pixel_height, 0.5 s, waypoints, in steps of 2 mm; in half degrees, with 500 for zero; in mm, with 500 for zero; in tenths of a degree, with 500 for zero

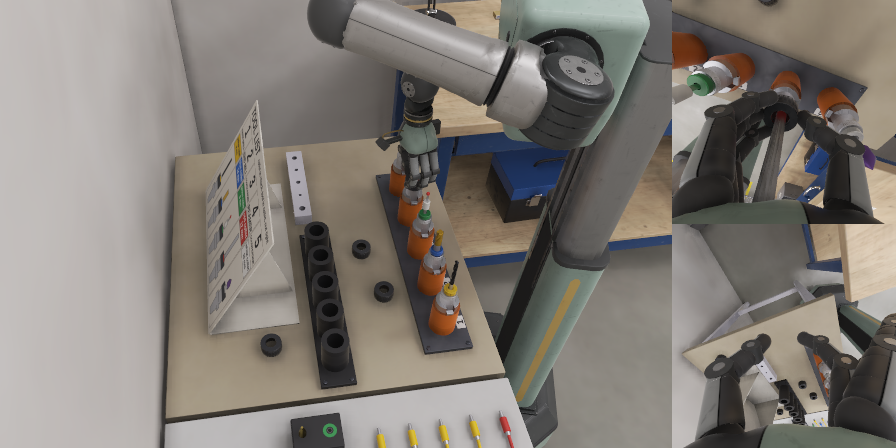R 75 817 1358, 0 100 -1, 99 0 -16, 30, tips 0 -24 145, 23 103 129, 0 23 147, -23 99 133. L 180 944 996, 3 100 -9, -38 9 92, 35, tips 0 23 144, 23 -16 145, 0 -30 147, -23 -19 145. Base. Camera 1951, 1 74 67, 100 -1 0

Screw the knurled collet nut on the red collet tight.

R363036567500500500499t500500500i500499500m500500500r500504496 L414174503500626499485t500481493i500503499m500520495r500506498 B500500500
